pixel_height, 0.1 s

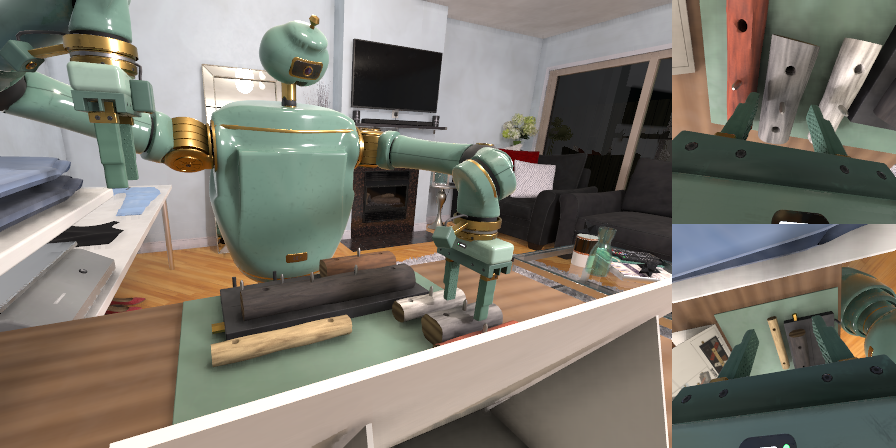R -274 51 400, 0 100 0, -40 0 91, 66. L 226 264 472, 1 100 0, -39 0 92, 59. Base. Camera 332, 1 27 96, 100 -2 0

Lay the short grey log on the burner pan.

R122173281 L463306058500500500500 B500500500
